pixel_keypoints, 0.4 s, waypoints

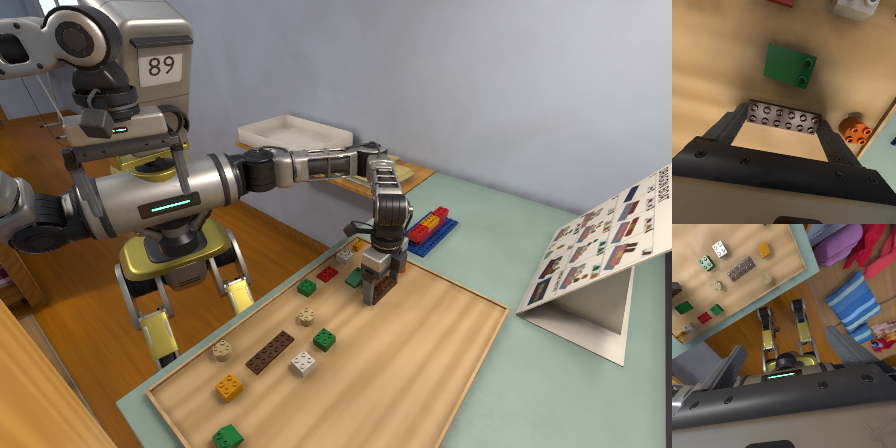R -291 -43 496, -1 83 56, -83 30 -47, 110. L 105 145 760, -1 83 56, 65 -41 63, 95. Base. Camera 563, 1 -83 -56

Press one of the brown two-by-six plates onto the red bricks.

R279336500 L554506489561554487535589494 B500500500
